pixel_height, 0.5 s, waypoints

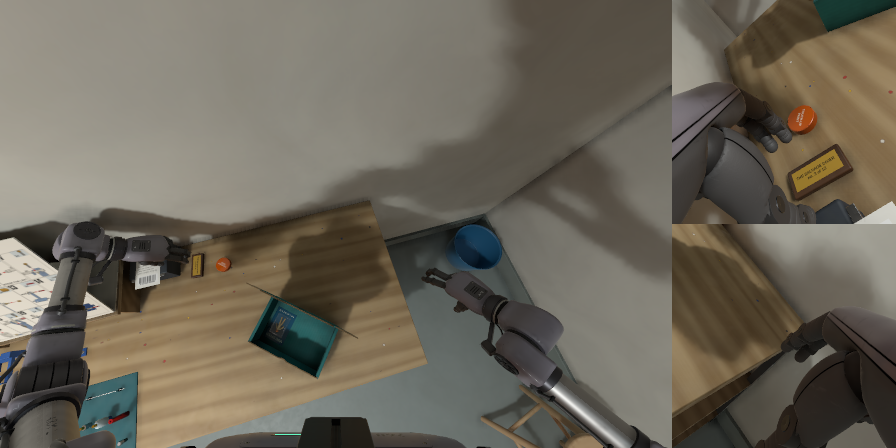R 300 698 62, -8 99 8, -64 -11 76, 96, tips 15 -13 123, 26 105 124, 5 106 125, -11 40 67, -27 38 59. L -521 752 164, 0 100 0, -98 0 -20, 62, tips 15 -8 124, 24 -85 126, 5 -85 125, -11 -40 67, -27 -38 60. Base. Head 0 69. Camera 851, 0 93 36, 100 0 0

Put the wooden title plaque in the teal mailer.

Rt500500500i500500500m500500500r500500500l500500500 L190262049500503500501t500500500i500500500m500500500r500500500l500500500 B500500500 E500500
